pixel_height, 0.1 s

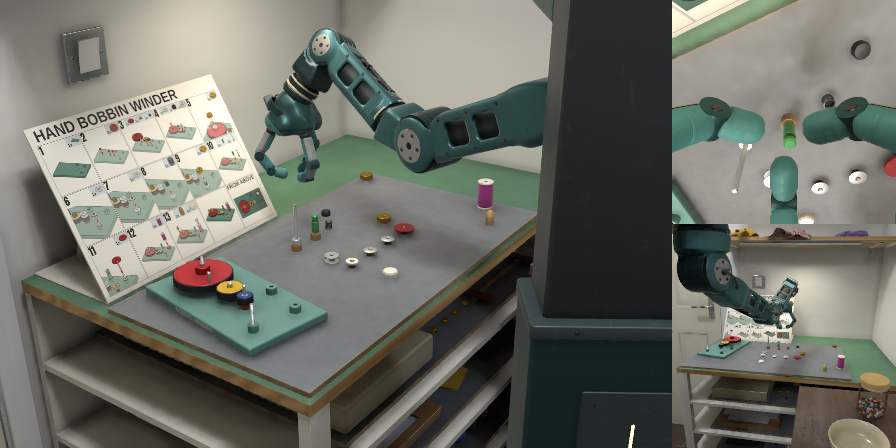R -83 553 1458, 0 100 2, 100 0 2, 28, tips 0 -22 136, 19 11 136, -19 11 136. Base. Camera 664, -1 40 91, 100 2 0

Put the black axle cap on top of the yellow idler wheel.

R311176099501504501499t500500500i500500500m500499500 B500500500
